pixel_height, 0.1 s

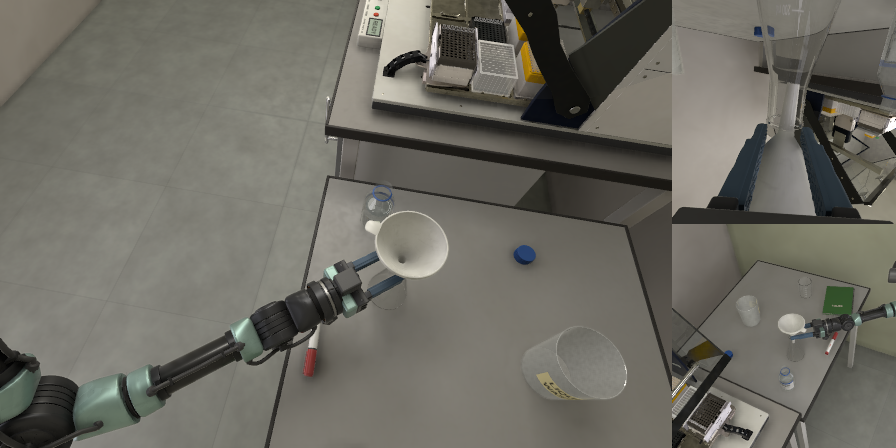R 146 551 254, 88 0 48, -48 0 88, 37. Camera 713, 4 86 50, 100 -5 0

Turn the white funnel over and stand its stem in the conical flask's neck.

R403258161500500500512
